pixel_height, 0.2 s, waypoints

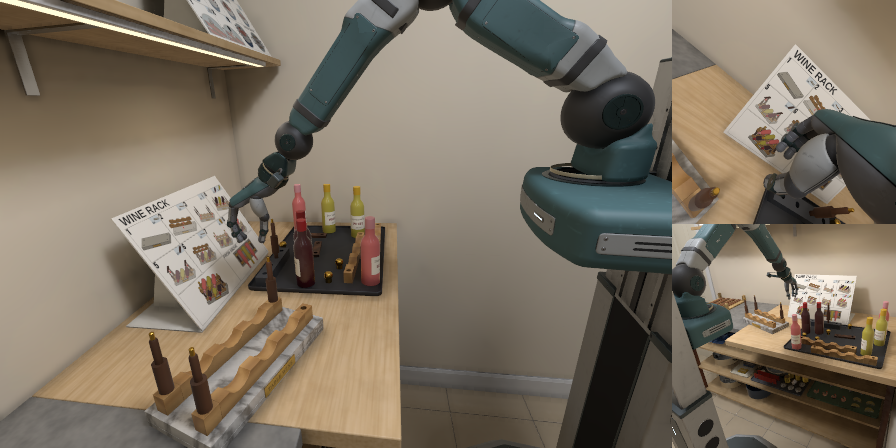R -202 270 695, -1 100 -1, -97 -1 25, 34, tips 15 22 125, 22 72 125, 4 72 125. Base. Camera 462, -1 34 94, 100 4 0

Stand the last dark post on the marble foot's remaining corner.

R256228189500509500501t500500500m500500500 B500500500
